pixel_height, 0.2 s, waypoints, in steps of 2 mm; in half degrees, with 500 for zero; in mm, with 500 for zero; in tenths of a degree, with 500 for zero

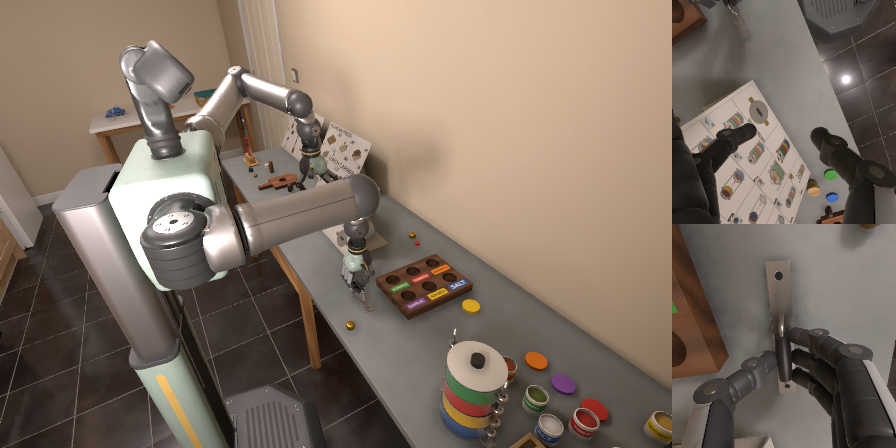R 17 839 906, -1 100 0, -93 -1 -38, 11, tips 0 -15 144, 23 13 146, 0 13 147, -23 13 146. L -109 592 1096, 0 100 0, -100 0 10, 53, tips 0 36 145, 23 -101 131, 0 -35 146, -23 -103 129. Base. Camera 1665, -4 55 84, 100 7 0

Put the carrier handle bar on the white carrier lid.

R358283414500501500489t500518492i500490496m500489496r500490496 L316194537500500500501t500500500i500498498m500500500r500501500 B500500500
